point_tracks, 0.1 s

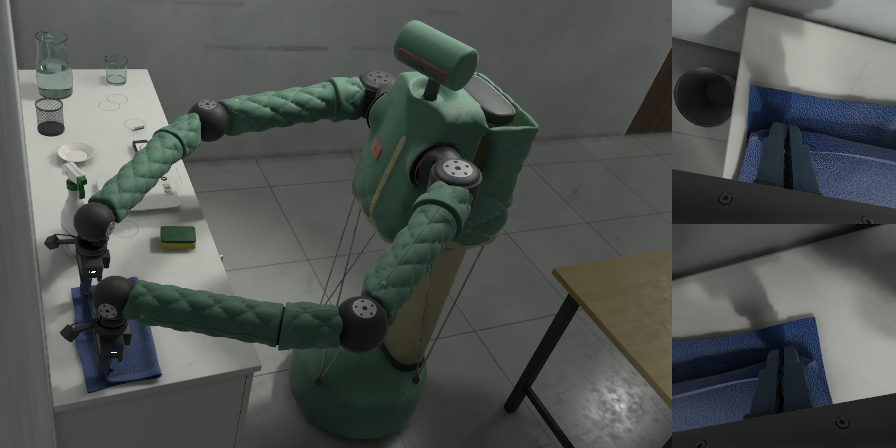R -611 156 1598, -31 78 55, -38 -63 68, 3. L -510 309 1436, -31 77 55, -37 -63 68, 4. Camera 1247, 19 -77 -61
0: (89.3, 250.2, 1.532)
1: (84.5, 290.6, 1.590)
2: (83.4, 284.0, 1.605)
10: (108.5, 326.7, 1.370)
11: (101.1, 360.3, 1.444)
12: (102.5, 368.7, 1.428)

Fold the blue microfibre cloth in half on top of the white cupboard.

0: (89.3, 250.9, 1.533)
1: (84.3, 291.1, 1.591)
2: (83.2, 284.7, 1.606)
10: (108.4, 327.6, 1.371)
11: (100.9, 361.8, 1.444)
12: (102.1, 368.9, 1.430)
